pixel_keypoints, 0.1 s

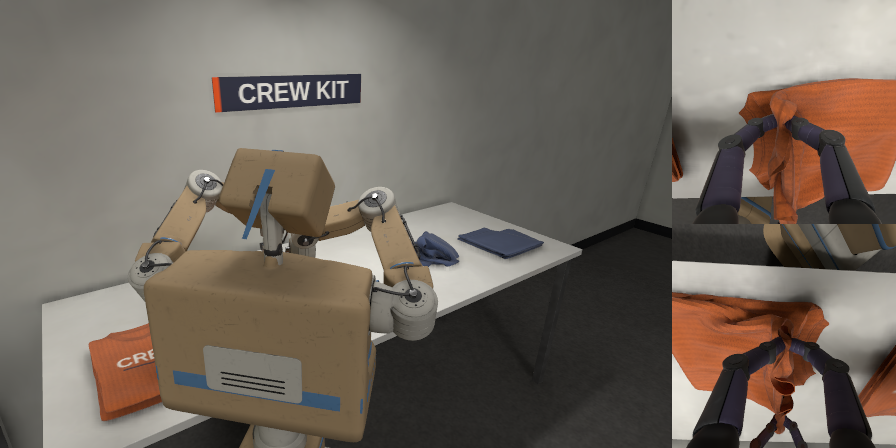R -106 275 1231, -6 89 46, -83 20 -51, 0, tips 0 -5 146, 0 12 145. L -211 214 1383, -8 87 48, 84 -20 51, 1, tips 0 5 146, 0 -12 145. Base. Camera 1633, 1 -93 -37

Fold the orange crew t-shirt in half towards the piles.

R467587504467636502464638506t500527482i500462476 L438549503439593501436594505t500472482i500539475 B496504500
